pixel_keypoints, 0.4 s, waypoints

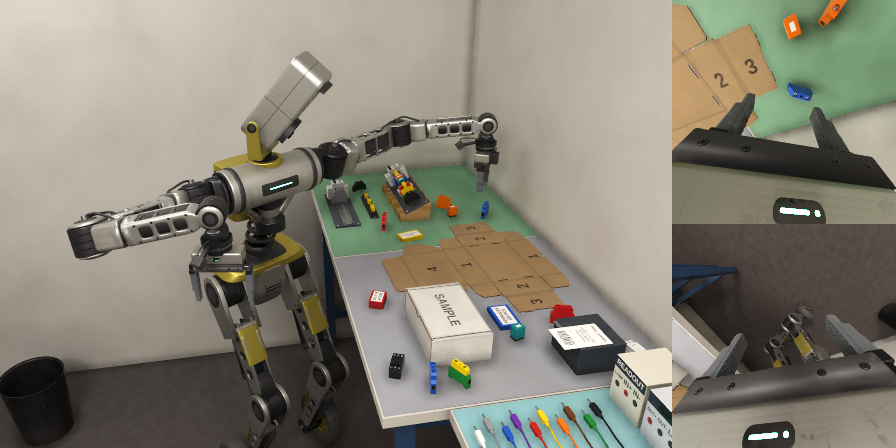R -256 163 1337, 4 90 44, -100 1 7, 110. L 498 -138 1975, 3 90 43, 41 -41 81, 78. Base. Camera 896, -4 -90 -44

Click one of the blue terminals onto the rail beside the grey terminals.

R382536500 L654401518653442518649458518 B500500500
